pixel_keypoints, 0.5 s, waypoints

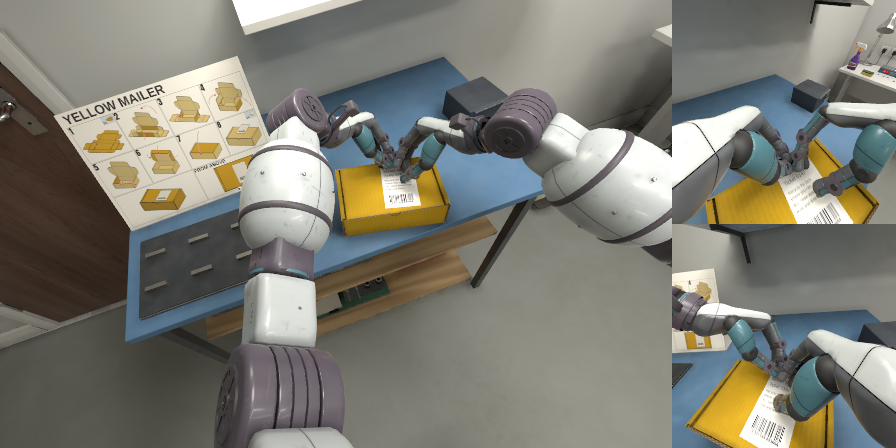R 151 -122 714, -47 59 66, -14 -78 60, 22, tips 21 36 153, 29 79 155, 6 79 154. L 115 -146 740, 64 60 48, -24 75 -62, 0, tips 22 -52 153, 30 -68 154, 6 -59 150. Base. Camera 1426, -12 -54 -83

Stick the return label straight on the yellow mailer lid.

R612338460577421455569391476t500492500i500508500m499526504 L511336465542408452545386482t499529502i500477501m499474505 B500500500
